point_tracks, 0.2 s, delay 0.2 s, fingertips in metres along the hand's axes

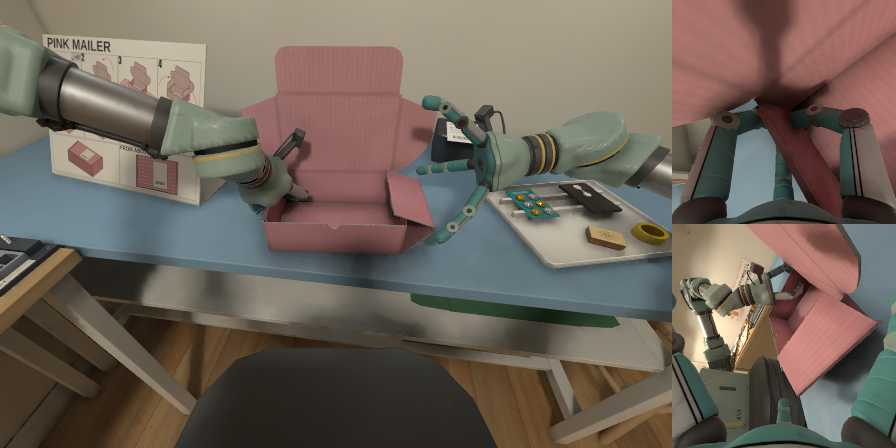R 136 -81 449, -97 13 20, 23 73 64, 142, tips 0 -109 127, 95 55 129, -94 54 130. L -113 -59 563, 7 14 99, 97 20 -10, 4, tips 0 15 131, 6 -5 133, -5 -4 133. Base. Head 0 41. Camera 356, 0 -75 -66
0: (500.5, 159.6, 0.425)
1: (417.2, 124.5, 0.398)
2: (421.2, 210.9, 0.501)
3 thumb: (0.000, -0.109, 0.127)
4 index: (0.095, 0.055, 0.129)
5 middle: (-0.094, 0.054, 0.130)
10: (258.8, 175.5, 0.444)
11: (284.5, 194.7, 0.561)
12: (273.3, 192.5, 0.564)
13 thumb: (0.000, 0.015, 0.131)
14 index: (0.006, -0.005, 0.133)
15 middle: (-0.005, -0.004, 0.133)
base: (0.000, 0.000, 0.000)
head: (-0.001, 0.722)

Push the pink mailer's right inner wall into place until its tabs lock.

0: (468.8, 166.3, 0.440)
1: (387.9, 130.2, 0.409)
2: (394.8, 214.0, 0.513)
5 middle: (-0.095, 0.055, 0.129)
10: (260.7, 185.4, 0.452)
11: (283.8, 199.3, 0.571)
12: (274.4, 197.3, 0.572)
13 thumb: (0.000, 0.013, 0.130)
14 index: (-0.002, 0.001, 0.127)
15 middle: (0.001, 0.001, 0.127)
